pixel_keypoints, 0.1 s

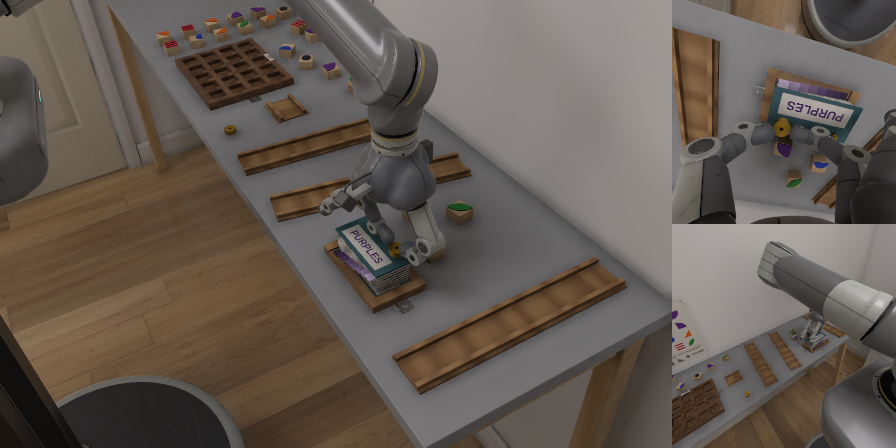R 88 31 946, 7 75 66, -63 -47 61, 17, tips 0 -24 159, 30 125 156, 0 17 161, -30 126 156. Camera 723, -7 -75 -66

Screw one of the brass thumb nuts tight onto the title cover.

R558434499573539500544523498t500495500i500501499m500507500r500500500
